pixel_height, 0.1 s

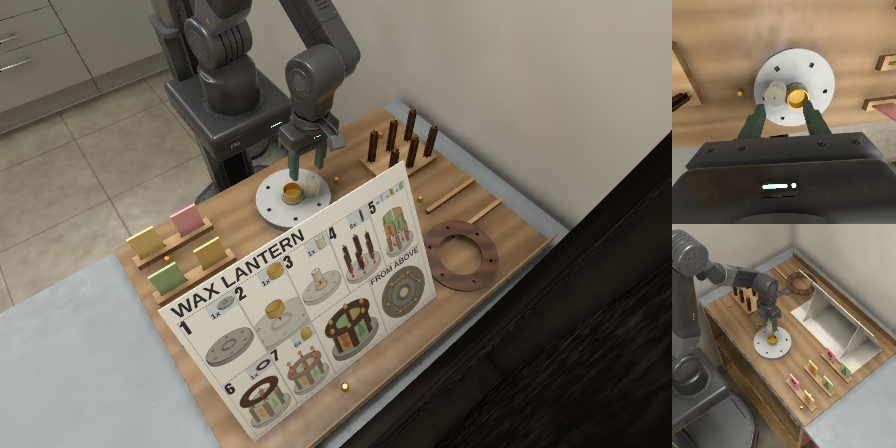R -56 640 575, -10 99 -3, -78 -10 -61, 54. Base. Camera 760, 1 83 56, 100 -1 0

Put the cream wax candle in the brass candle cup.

R314166119498500505500
